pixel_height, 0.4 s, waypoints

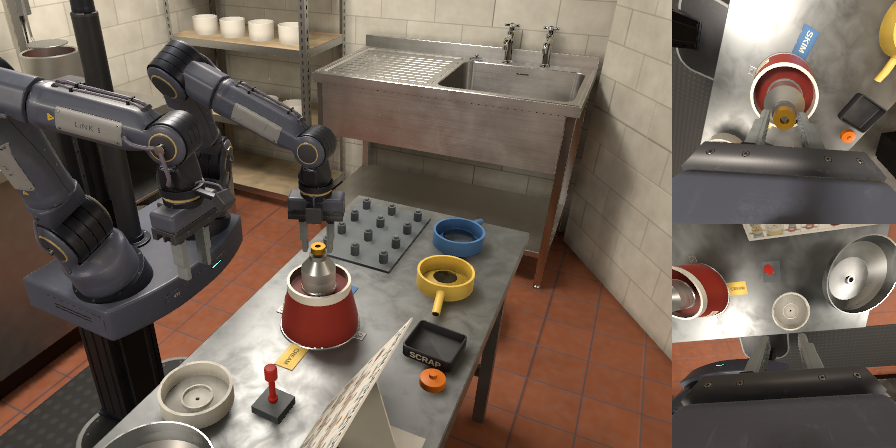R -239 524 781, 0 100 0, -46 0 -89, 40. L -43 629 1007, 0 100 0, 99 0 -11, 40. Base. Camera 839, 0 50 87, 100 1 0

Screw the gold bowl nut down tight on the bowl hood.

R194264316499501501500 L317245209500413500481 B501499499
